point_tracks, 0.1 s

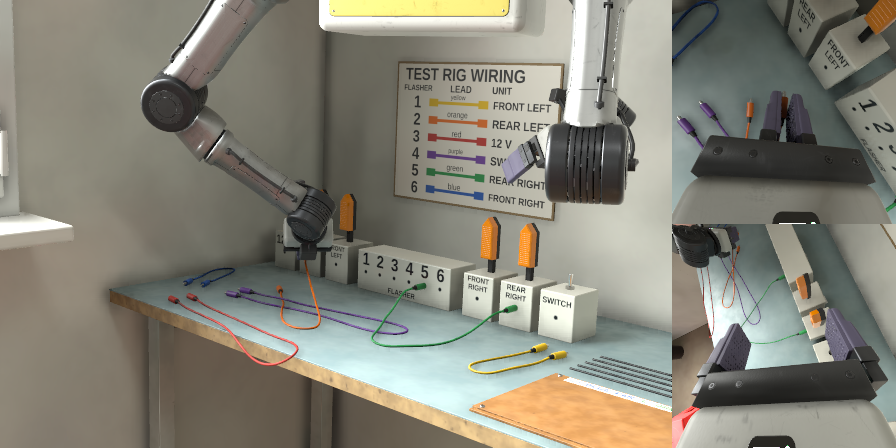R 339 -88 1550, -49 48 73, 85 5 53, 94. L -63 52 1843, -10 41 91, 99 1 10, 11. Base. Camera 456, 2 -99 -17
0: (580.1, 133.4, 1.463)
1: (507.6, 169.1, 1.520)
2: (555.9, 174.4, 1.581)
10: (308.4, 224.3, 1.734)
11: (311.8, 248.5, 1.845)
12: (296.9, 248.4, 1.842)
base: (0.000, 0.000, 0.000)

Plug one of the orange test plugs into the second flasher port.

0: (580.5, 133.3, 1.462)
1: (508.0, 169.1, 1.520)
2: (556.3, 174.4, 1.580)
10: (308.8, 221.6, 1.722)
11: (317.7, 246.0, 1.831)
12: (307.9, 245.6, 1.832)
